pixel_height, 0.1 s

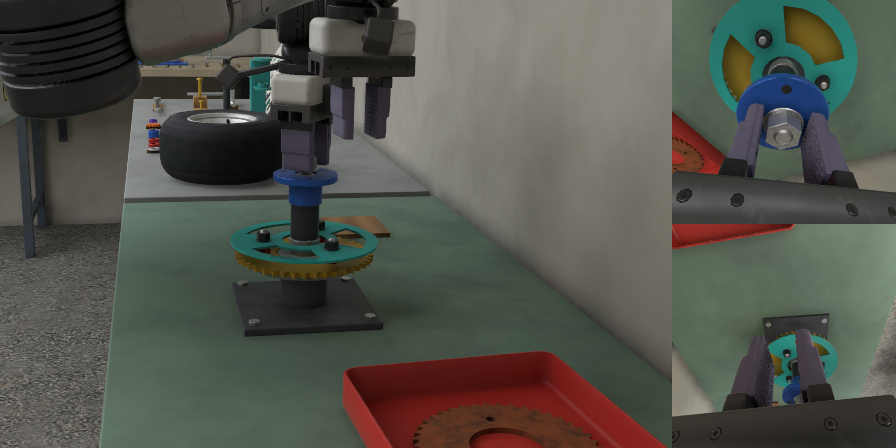R 27 147 908, 0 100 0, -96 0 -30, 23. L -31 220 1099, 0 100 1, 40 -1 92, 36. Base. Camera 418, 1 27 96, 100 -3 0

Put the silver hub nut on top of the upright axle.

R358124271 L305156198500500500502 B500500500
